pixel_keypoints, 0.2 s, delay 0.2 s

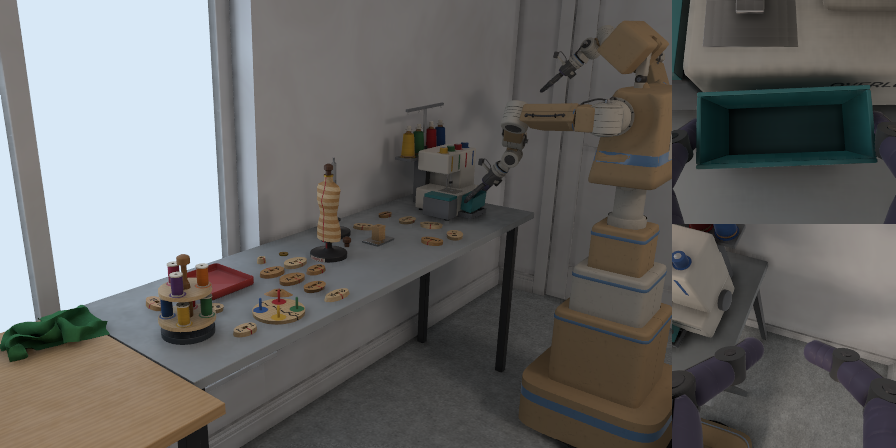R 874 -566 2630, -64 58 50, 44 -26 86, 27, tips 0 -22 146, 0 22 146. L 552 -111 2491, -44 60 67, 66 -29 69, 104, tips 0 61 146, 0 -59 147. Base. Camera 721, 0 -95 -30

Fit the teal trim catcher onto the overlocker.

R729268500705298502706297498t500500500i500500500 L656431498644455496631465500t500482501i500529500 B500500500
